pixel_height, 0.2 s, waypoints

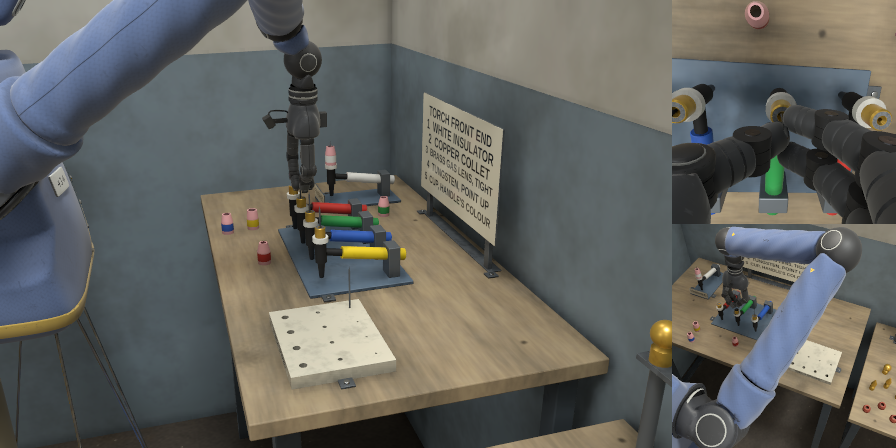R -81 445 1357, -4 100 5, -25 -6 97, 0, tips 0 -7 176, 15 9 178, -15 6 177. Base. Camera 611, -1 37 93, 100 2 0

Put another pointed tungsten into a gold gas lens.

R303183161500500500500t500503499i500496499m500498499 B500500500
